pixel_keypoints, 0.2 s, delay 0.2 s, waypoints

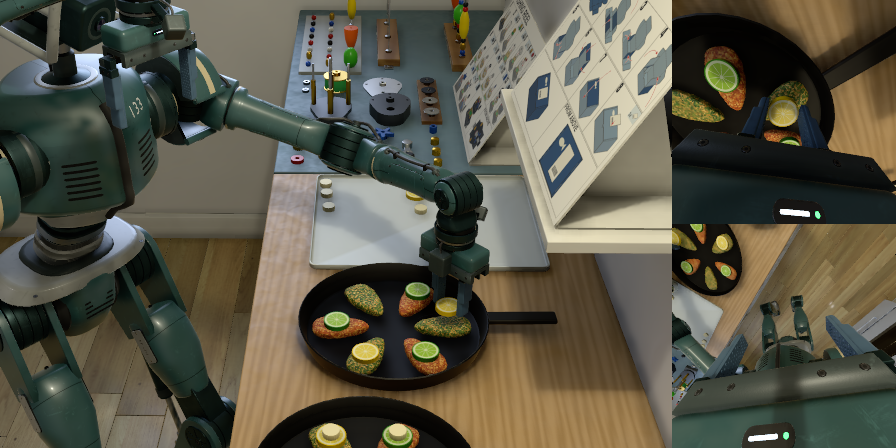R -244 -163 1279, 1 85 53, -66 40 -64, 110. L 192 130 1587, 1 85 53, 68 38 -62, 41. Base. Camera 1014, -1 -85 -53

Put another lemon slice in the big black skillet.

R310193500 L619527500628627501602605499 B500500500
